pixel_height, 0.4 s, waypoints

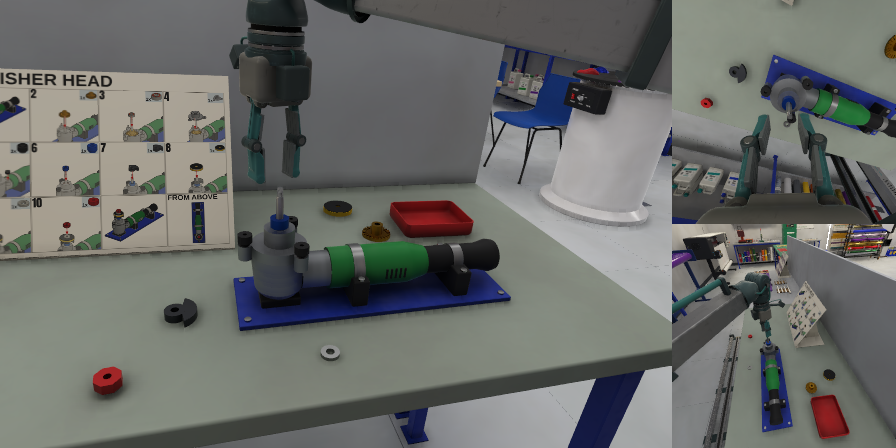R -65 197 558, -1 100 0, 79 1 61, 36. Base. Camera 403, 3 44 90, 100 -7 0

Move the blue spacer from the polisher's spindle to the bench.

R279214138500500500500 B500500500
